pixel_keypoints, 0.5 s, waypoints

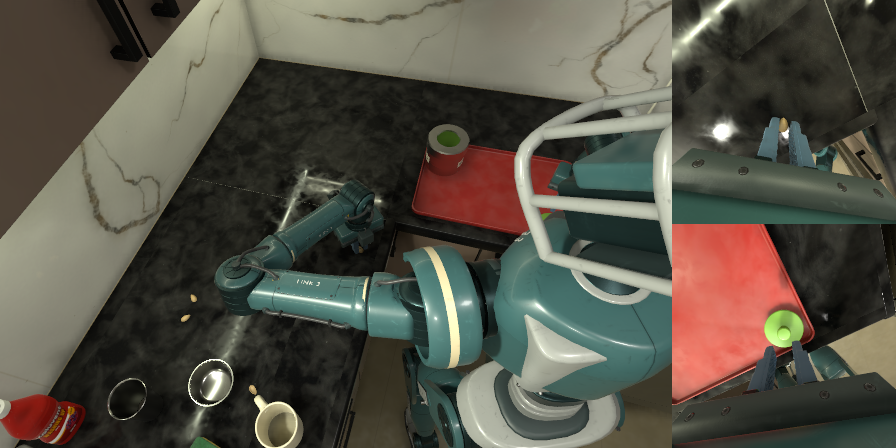R 535 -35 973, 7 54 84, 84 43 -34, 24. L 61 56 1045, 8 54 84, 89 -42 18, 15. Base. Camera 927, -7 -54 -84

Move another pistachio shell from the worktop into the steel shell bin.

R746429500 L534489502541529496528528507 B500500500
